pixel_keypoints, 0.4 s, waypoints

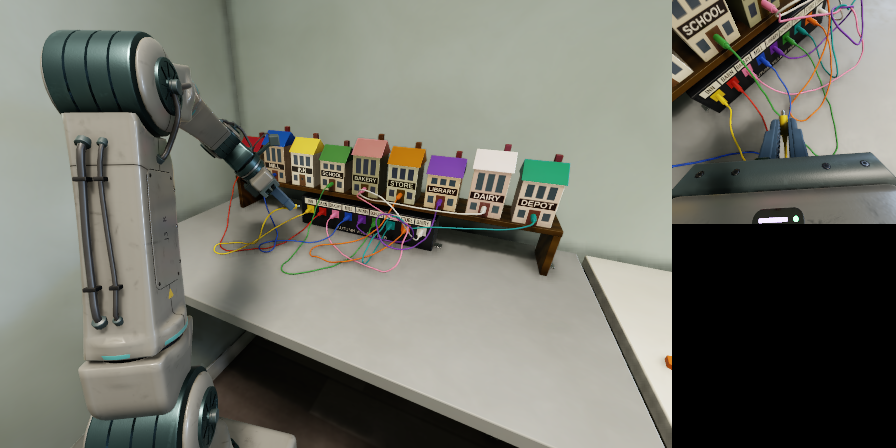R -123 -53 779, 59 60 54, 37 40 -84, 10. Base. Camera 430, 1 -90 -43

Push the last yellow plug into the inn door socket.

R425399570449439585453441603 B500500500
